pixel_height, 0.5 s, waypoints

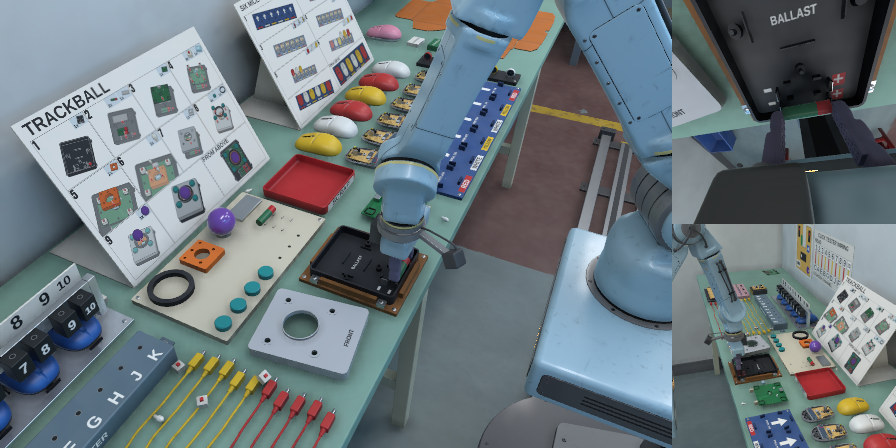R 95 634 632, -1 100 1, 44 0 90, 48. Camera 680, 0 65 76, 100 0 0

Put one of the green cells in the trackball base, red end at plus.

R395275036499500499492
